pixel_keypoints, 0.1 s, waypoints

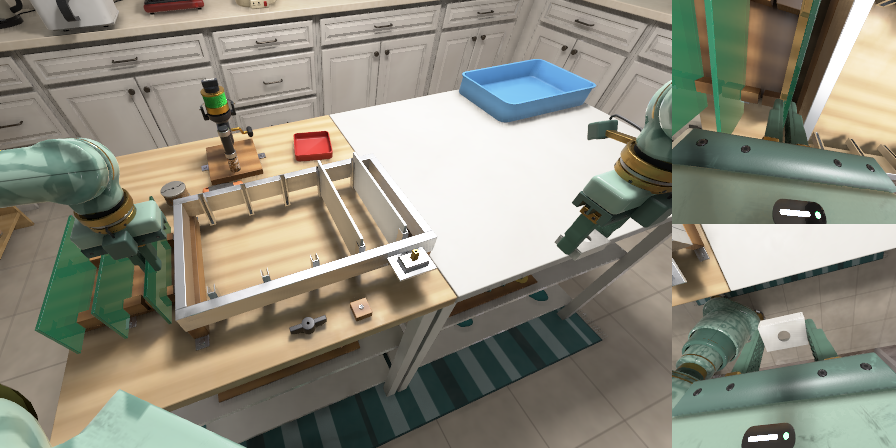R 372 22 458, 2 66 75, 94 -27 22, 55. L -327 71 540, 0 67 75, 94 -26 23, 5. Base. Camera 542, -1 -67 -74

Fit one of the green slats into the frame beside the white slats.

R806427501730529503762511498 L260451415309529429297534431 B500500500
